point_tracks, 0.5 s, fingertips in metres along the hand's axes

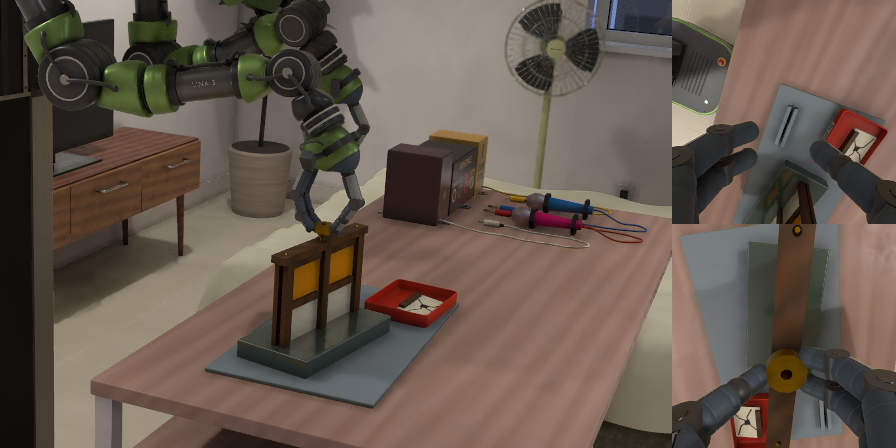R -17 -2 1738, -8 95 29, -92 -19 35, 21, tips 0 -19 144, 12 20 146, -12 19 146. L -5 -135 2026, -6 96 28, 99 9 -10, 40, tips 0 29 146, 12 -28 147, -12 -28 146. Base. Camera 700, 6 -96 -28
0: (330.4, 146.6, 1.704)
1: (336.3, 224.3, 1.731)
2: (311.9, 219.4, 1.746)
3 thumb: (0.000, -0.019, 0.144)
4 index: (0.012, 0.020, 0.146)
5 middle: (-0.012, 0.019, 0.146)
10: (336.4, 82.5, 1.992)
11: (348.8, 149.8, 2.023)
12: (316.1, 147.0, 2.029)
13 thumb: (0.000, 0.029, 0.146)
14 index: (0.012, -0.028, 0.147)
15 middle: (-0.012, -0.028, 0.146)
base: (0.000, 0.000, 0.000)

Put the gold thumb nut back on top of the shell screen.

0: (330.3, 149.7, 1.704)
1: (331.5, 226.6, 1.734)
2: (316.3, 223.2, 1.744)
3 thumb: (0.000, -0.006, 0.139)
4 index: (0.012, 0.008, 0.143)
5 middle: (-0.012, 0.008, 0.142)
10: (336.7, 82.7, 1.992)
11: (348.9, 149.9, 2.023)
12: (316.5, 147.2, 2.029)
